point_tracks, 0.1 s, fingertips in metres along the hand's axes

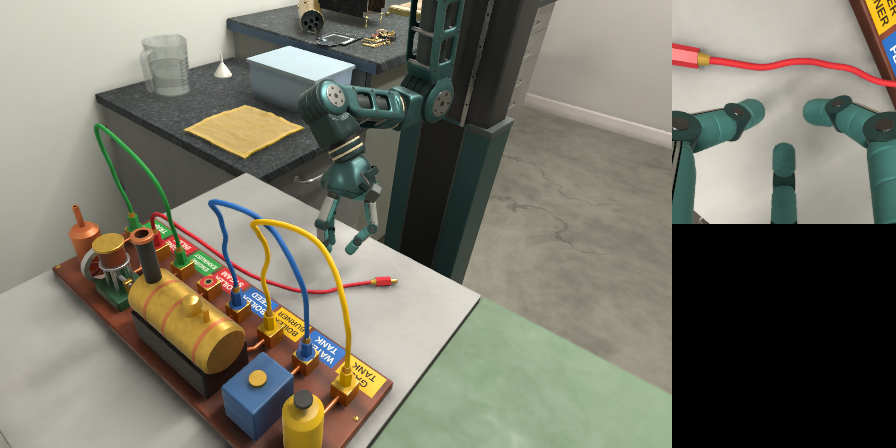R 1 35 800, -20 94 28, -97 -23 7, 34, tips 0 -25 153, 22 13 152, -22 13 152. Base. Camera 581, 5 -79 -61
0: (349.4, 177.5, 0.766)
1: (350.1, 245.7, 0.798)
2: (321.0, 238.8, 0.802)
3 thumb: (0.000, -0.025, 0.153)
4 index: (0.022, 0.013, 0.152)
5 middle: (-0.022, 0.013, 0.152)
base: (0.000, 0.000, 0.000)

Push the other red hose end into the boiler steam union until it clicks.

0: (357.2, 180.3, 0.755)
1: (367.1, 248.7, 0.786)
2: (337.0, 244.4, 0.797)
3 thumb: (0.000, -0.026, 0.152)
